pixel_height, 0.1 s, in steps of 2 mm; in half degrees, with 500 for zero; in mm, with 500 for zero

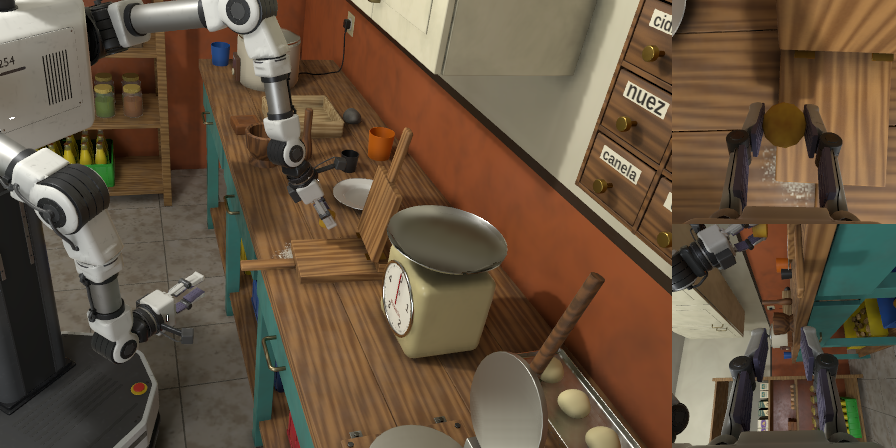R -213 880 1070, 55 0 84, 0 100 0, 32. L 66 819 1304, 51 85 15, 22 4 -97, 36. Camera 1754, 6 54 84, 99 -10 0

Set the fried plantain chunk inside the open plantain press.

R195286437 L334226469497514496498
